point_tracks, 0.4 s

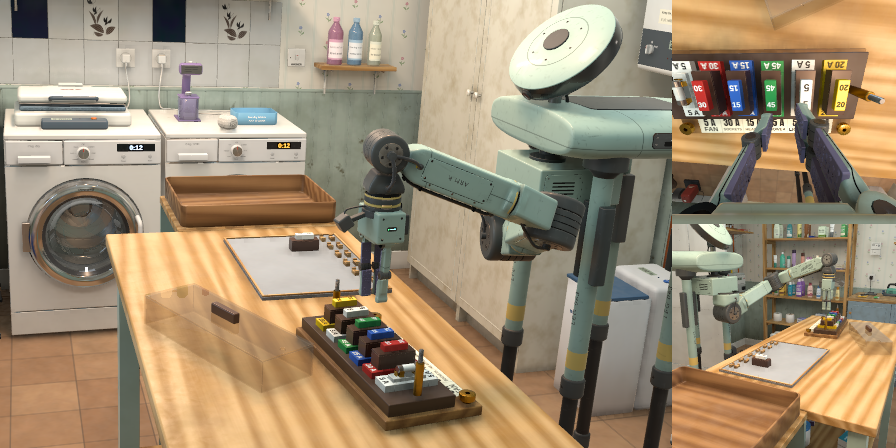R 72 113 1621, -5 96 27, -39 -27 88, 27. Base. Camera 708, 6 -96 -28
0: (380.2, 221.8, 1.589)
1: (381.6, 292.1, 1.600)
2: (370.0, 283.2, 1.642)
base: (0.000, 0.000, 0.000)

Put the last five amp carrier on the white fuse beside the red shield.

0: (363.7, 206.5, 1.689)
1: (365.0, 272.6, 1.702)
2: (354.8, 264.5, 1.743)
